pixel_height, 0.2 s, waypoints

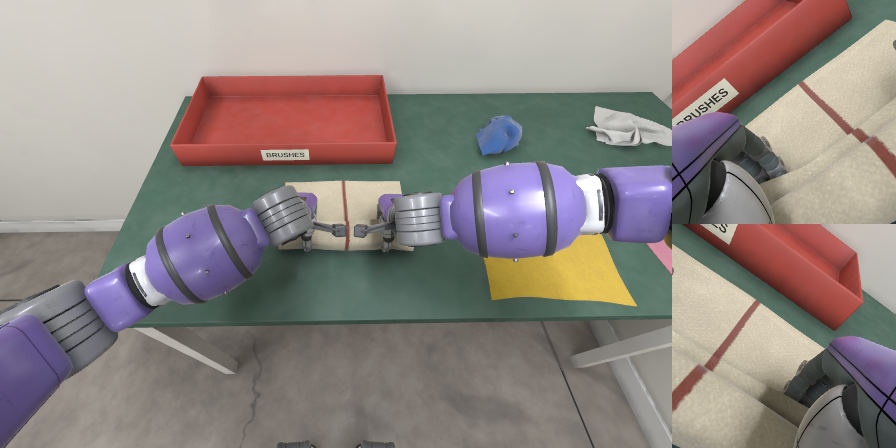R 104 530 347, 0 100 0, 2 0 100, 53, tips 15 11 124, 21 79 125, 4 79 125, -13 73 122. L -59 530 350, -1 100 -1, -2 -1 -100, 56, tips 15 -8 125, 21 -79 126, 4 -79 126, -13 -79 121. Base. Head 0 55. Camera 549, 0 82 57, 100 0 0

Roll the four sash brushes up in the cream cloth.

R383232019500500500485t501514499i500492499m500494499r500499500 L308231019500500500485t500485499i499506500m500505499r500502500 B500500500 E501500
